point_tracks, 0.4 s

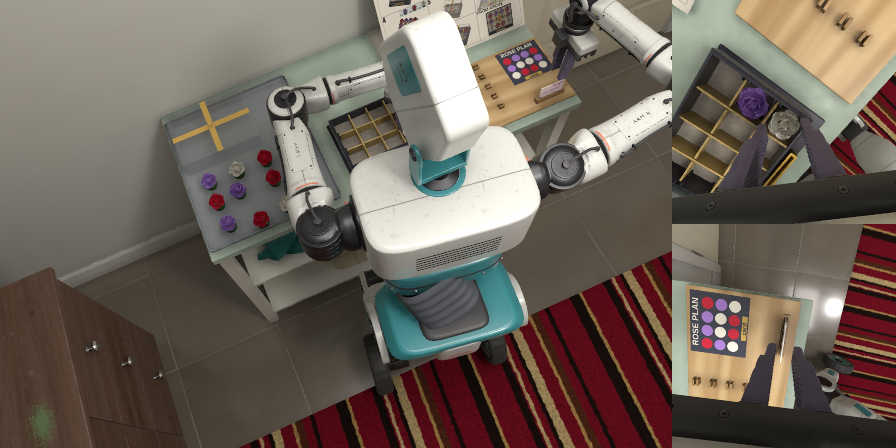R 573 -395 1558, 10 39 92, 38 83 -40, 22. L 199 -256 1608, 10 39 91, 92 31 -24, 46. Base. Camera 1461, -11 -39 -92
0: (570.3, 37.7, 1.448)
1: (554.1, 62.9, 1.566)
2: (562.9, 75.0, 1.549)
10: (410.8, 100.0, 1.498)
11: (422.1, 129.6, 1.600)
12: (398.5, 122.9, 1.615)
base: (0.000, 0.000, 0.000)

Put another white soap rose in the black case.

10: (385.2, 90.7, 1.479)
11: (398.2, 121.3, 1.581)
12: (374.6, 114.5, 1.597)
